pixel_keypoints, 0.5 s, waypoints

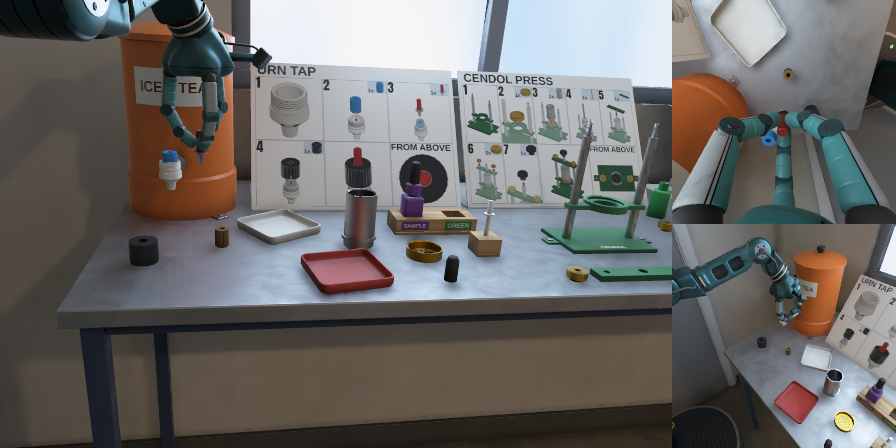R -203 -128 811, -6 93 36, -45 30 -84, 7, tips 0 -13 152, 9 5 152, -10 6 152. Base. Camera 334, 5 -94 -34

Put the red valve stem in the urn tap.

R329222517337345512327347520t500507497i491493495m508495496 B500500501
